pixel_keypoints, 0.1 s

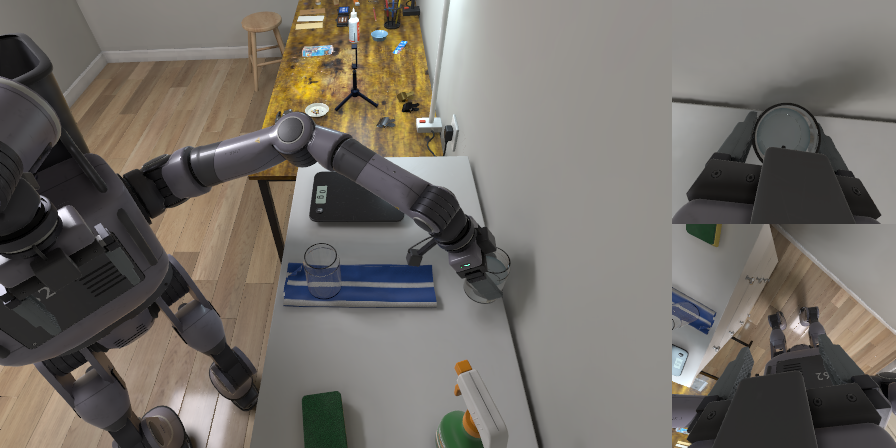R -316 93 530, 6 66 75, -74 53 -40, 94. L 291 95 775, 63 57 53, -13 75 -65, 74. Camera 1666, -6 -66 -75

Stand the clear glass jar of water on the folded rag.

R199519500 L624511481657593486651539479
